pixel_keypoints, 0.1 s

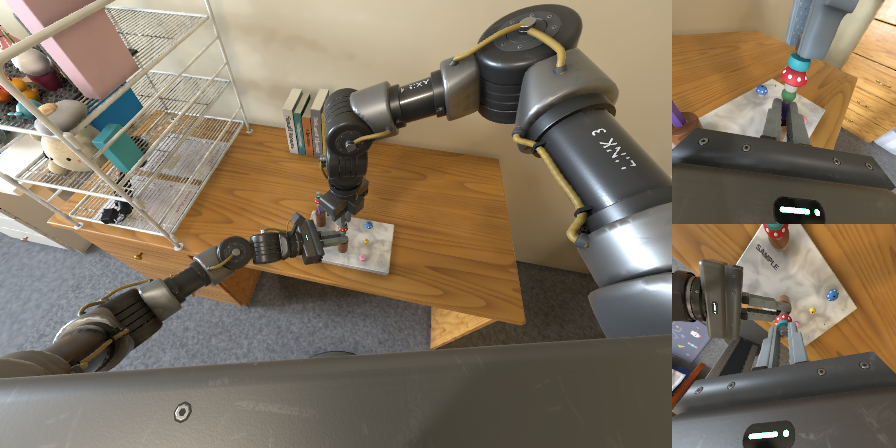R 20 -10 667, 0 54 84, 70 -60 39, 13. L 17 36 737, 92 -12 38, 32 80 -52, 9. Camera 1469, 0 -54 -84

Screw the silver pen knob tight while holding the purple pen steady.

R508446500503494507510492492 L464527500506522503504513497
